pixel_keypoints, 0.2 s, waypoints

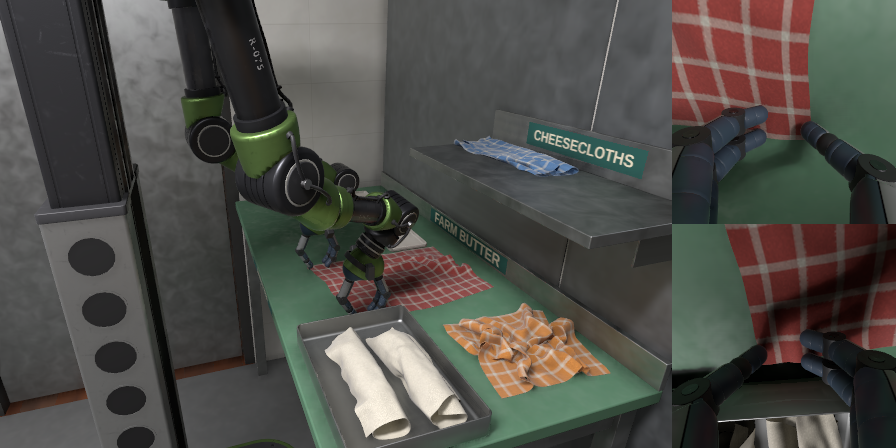R 61 192 1018, 2 92 39, 95 -14 28, 29, tips 0 -23 146, 12 22 147, -12 22 147. L -48 102 1238, 2 92 39, -93 16 -34, 29, tips 0 24 145, 12 -22 146, -12 -23 147. Base. Camera 1393, -1 -92 -39

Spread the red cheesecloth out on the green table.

R526560502515634501538627503t500500500i500499500m500499500 L480497501472560500491554502t500500500i500500500m500500500 B500500500
